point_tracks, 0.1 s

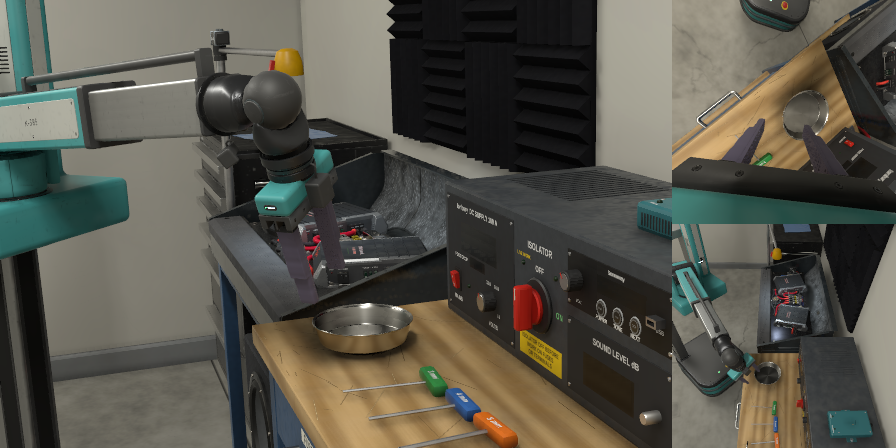R -19 73 1327, 22 84 49, 45 -54 72, 70. Camera 1340, -5 -98 -22
0: (300.1, 201.3, 1.268)
1: (305.6, 295.2, 1.294)
2: (335.6, 257.4, 1.359)

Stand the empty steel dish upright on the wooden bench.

0: (297.9, 191.8, 1.261)
1: (301.3, 288.8, 1.284)
2: (335.3, 246.4, 1.357)
